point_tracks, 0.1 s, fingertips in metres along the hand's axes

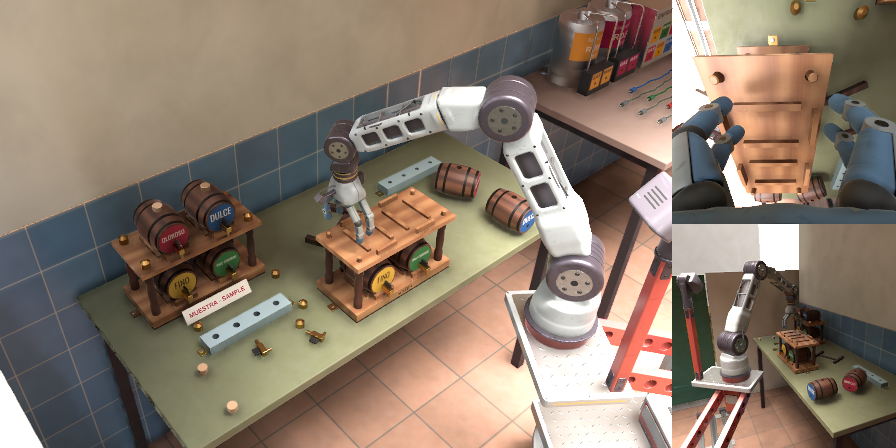R 31 -3 1741, 6 74 67, -64 -48 60, 102, tips 18 -63 147, 18 56 147, -18 55 147, -18 -56 146. Base. Camera 1329, 0 -78 -63
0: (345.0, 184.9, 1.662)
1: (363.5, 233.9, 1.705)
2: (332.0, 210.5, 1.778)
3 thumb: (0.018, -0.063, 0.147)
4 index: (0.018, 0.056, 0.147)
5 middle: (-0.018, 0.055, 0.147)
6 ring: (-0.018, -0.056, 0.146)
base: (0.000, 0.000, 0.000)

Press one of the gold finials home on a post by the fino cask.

0: (334.0, 188.6, 1.651)
1: (351.0, 235.5, 1.702)
2: (324.5, 215.3, 1.764)
3 thumb: (0.018, -0.053, 0.147)
4 index: (0.018, 0.045, 0.147)
5 middle: (-0.018, 0.044, 0.147)
6 ring: (-0.018, -0.045, 0.146)
